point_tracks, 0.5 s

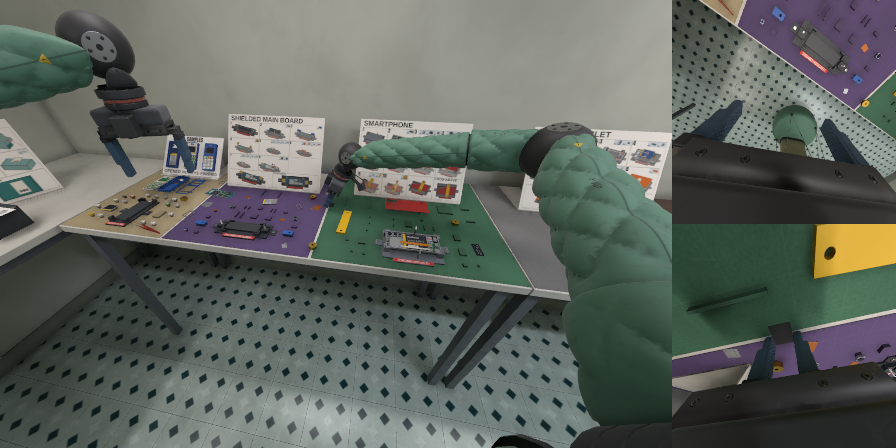R -32 -87 878, -40 67 62, -18 61 -77, 26. L -385 -122 491, 0 79 61, 98 -10 14, 110. Base. Camera 486, 0 -79 -62
0: (339.5, 176.2, 0.803)
1: (328.0, 197.7, 0.896)
2: (325.6, 204.0, 0.860)
10: (128.2, 106.6, 0.417)
11: (190.9, 165.3, 0.500)
12: (126.0, 169.4, 0.482)
base: (0.000, 0.000, 0.000)

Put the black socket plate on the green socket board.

0: (344.3, 170.2, 0.770)
1: (332.6, 193.0, 0.865)
2: (329.4, 198.8, 0.831)
10: (128.2, 106.7, 0.417)
11: (191.0, 165.3, 0.500)
12: (126.1, 169.5, 0.482)
